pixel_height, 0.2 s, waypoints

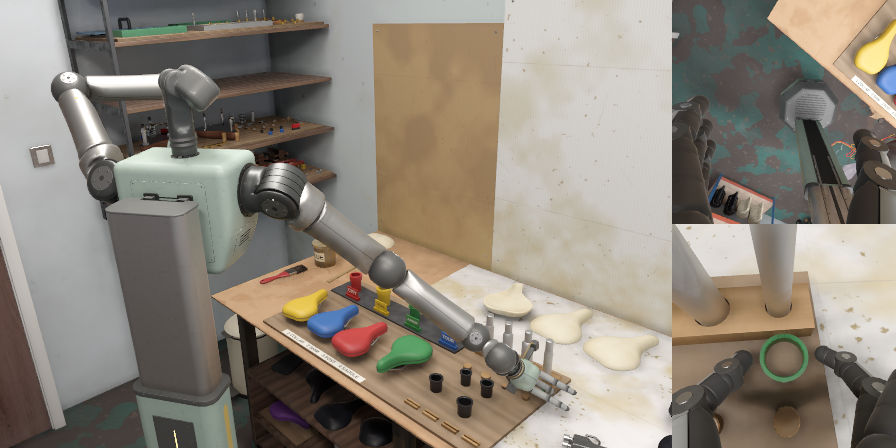R 505 1029 1332, 57 70 42, 63 -6 -77, 58, tips 0 -39 145, 23 102 129, 0 36 147, -23 103 129. L -517 522 1824, 0 100 0, 96 0 -29, 126, tips 0 76 145, 23 -74 147, 0 -74 147, -23 -74 147. Base. Camera 1059, -2 36 93, 100 5 0

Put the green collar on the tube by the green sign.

R535385027499500500492t500505500i500500500m500495500r500500500 L186176537 B500500500
